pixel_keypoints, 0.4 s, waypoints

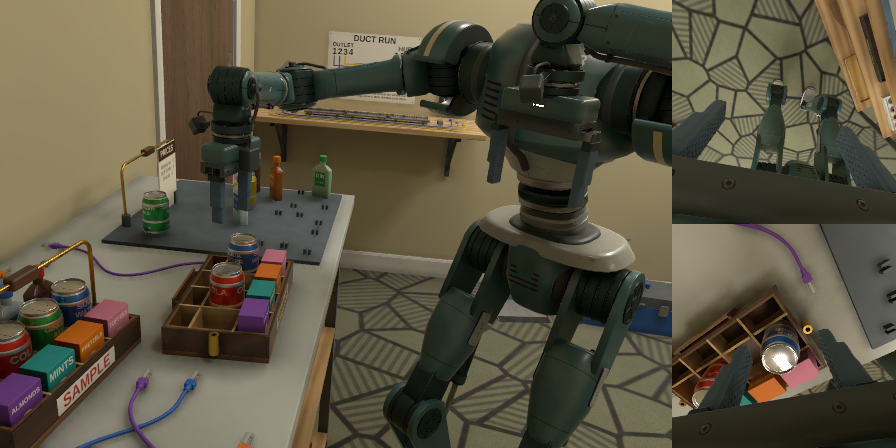R -179 -25 1026, -6 93 35, 41 -30 86, 67. L 261 -51 788, -6 93 35, -66 -30 68, 110. Base. Camera 1304, 6 -93 -35

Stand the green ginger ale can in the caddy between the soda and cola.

R357351570355458567360437568 L712304500 B500500500
